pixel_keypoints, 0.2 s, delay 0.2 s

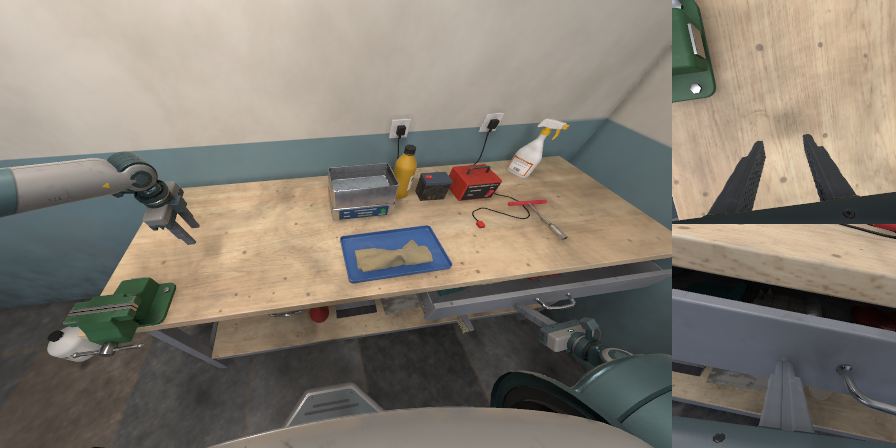R 655 298 798, -17 -22 96, 98 -16 14, 0. L -457 28 711, -2 56 83, -14 -82 55, 50. Base. Head -8 48. Camera 1581, 0 -67 -75

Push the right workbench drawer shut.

R719657501678624500685621502 L334478500359498500354526500 B509500500
